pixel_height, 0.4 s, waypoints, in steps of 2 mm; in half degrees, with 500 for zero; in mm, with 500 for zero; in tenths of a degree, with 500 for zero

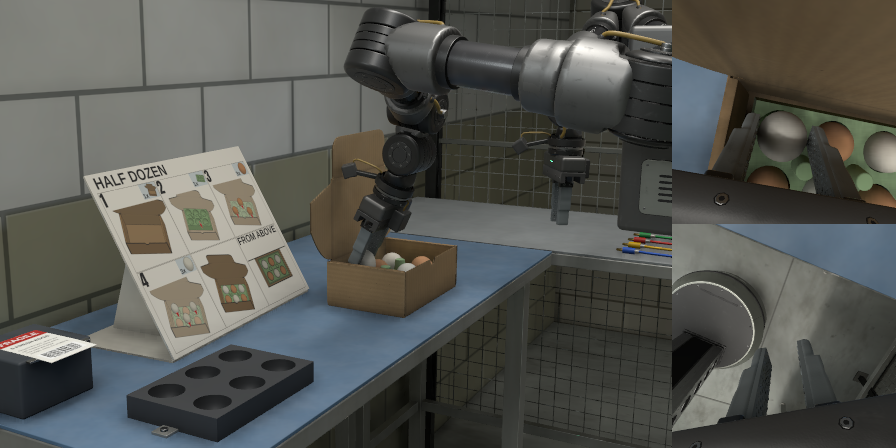R 426 328 1650, -3 100 0, -7 0 100, 25. L 48 373 1525, -37 91 21, 50 1 86, 44. Base. Camera 1308, 0 20 98, 100 0 0

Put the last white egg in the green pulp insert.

R559216490500500500500 L362271452500500500497 B500500499
